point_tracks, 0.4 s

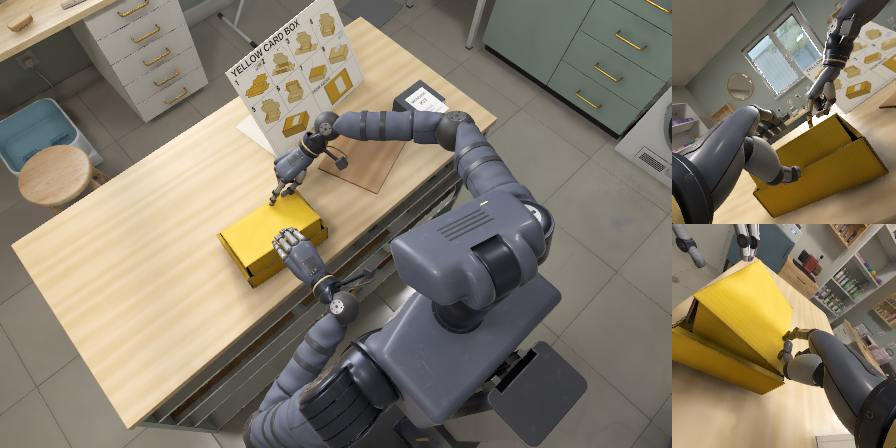R -128 -92 1257, -15 53 84, -84 38 -39, 0, tips 32 78 94, 30 110 121, 6 40 64, -10 37 59, -22 38 55. L -100 54 1123, -41 -19 89, 45 81 38, 63, tips 14 -8 124, 21 -86 126, 4 -86 126, -13 -86 122, -27 -88 109. Base. Camera 2025, -1 -44 -90
0: (291.9, 162.1, 1.157)
1: (291.9, 188.5, 1.261)
2: (285.6, 191.1, 1.253)
3: (0.032, 0.078, 0.094)
4: (0.030, 0.110, 0.121)
5: (0.006, 0.040, 0.064)
6: (-0.010, 0.037, 0.059)
7: (-0.022, 0.038, 0.055)
10: (312.7, 257.1, 1.016)
11: (302.7, 257.9, 1.139)
12: (286.7, 231.3, 1.108)
13: (0.014, -0.008, 0.124)
14: (0.021, -0.086, 0.126)
15: (0.004, -0.086, 0.126)
16: (-0.013, -0.086, 0.122)
17: (-0.027, -0.088, 0.109)
base: (0.000, 0.000, 0.000)

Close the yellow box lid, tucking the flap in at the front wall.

0: (291.8, 163.4, 1.161)
1: (292.5, 189.3, 1.266)
2: (286.2, 192.0, 1.258)
4: (0.030, 0.103, 0.123)
7: (-0.022, 0.037, 0.056)
10: (304.9, 249.4, 1.042)
11: (297.6, 253.3, 1.165)
12: (281.1, 226.8, 1.137)
13: (0.015, -0.008, 0.124)
14: (0.021, -0.085, 0.126)
15: (0.004, -0.086, 0.125)
16: (-0.013, -0.087, 0.122)
17: (-0.027, -0.087, 0.109)
